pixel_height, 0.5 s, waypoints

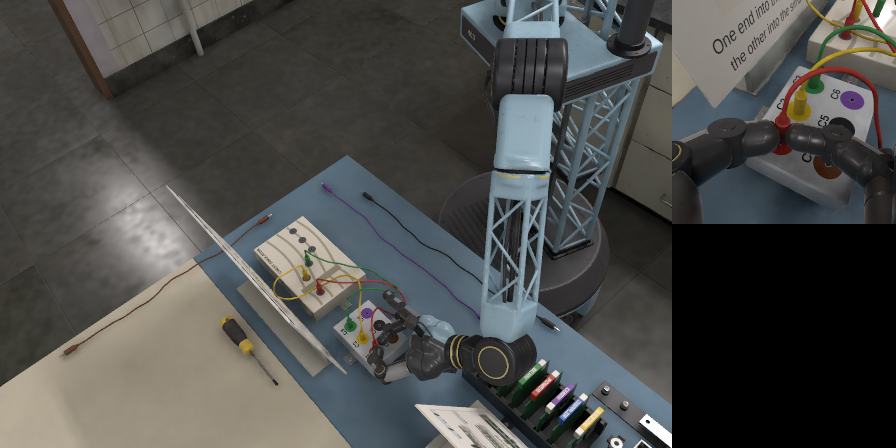R -61 1088 580, -79 47 38, 44 2 90, 4, tips 0 -16 159, 30 101 174, 0 11 161, -30 94 177. Base. Camera 1157, -10 77 63, 99 13 0

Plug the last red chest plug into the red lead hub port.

R377345065500500500496t500514491i500506496m500477485r500500499 B500500500
